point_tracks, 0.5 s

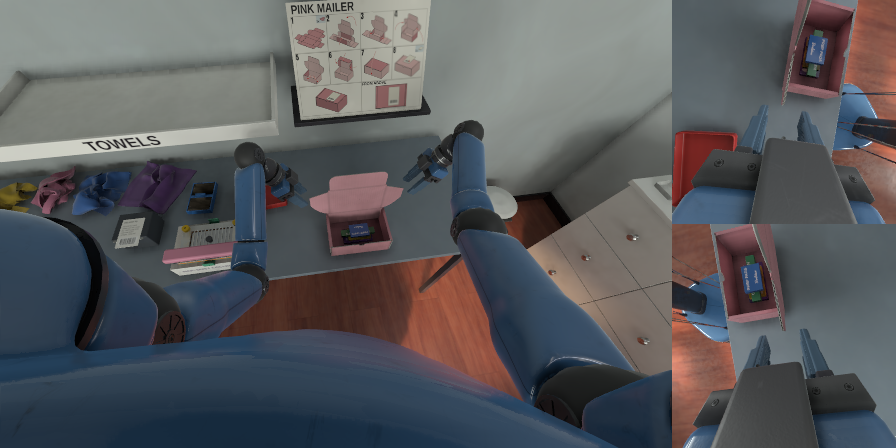R 251 -133 839, -50 50 71, -14 -86 50, 44. L -111 -88 813, 49 37 79, 14 86 -50, 44. Base. Head 10 60. Camera 856, 0 -50 -87
0: (437.4, 159.4, 0.754)
1: (412.2, 191.1, 0.823)
2: (406.6, 176.3, 0.855)
10: (276.1, 177.0, 0.719)
11: (301.8, 204.0, 0.797)
12: (300.4, 188.3, 0.829)
base: (0.000, 0.000, 0.000)
head: (0.174, 1.048)

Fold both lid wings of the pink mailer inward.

0: (427.8, 168.9, 0.784)
1: (402.5, 193.8, 0.864)
2: (400.6, 188.2, 0.876)
10: (286.5, 183.4, 0.754)
11: (309.6, 203.8, 0.842)
12: (309.0, 198.0, 0.854)
head: (0.173, 1.048)
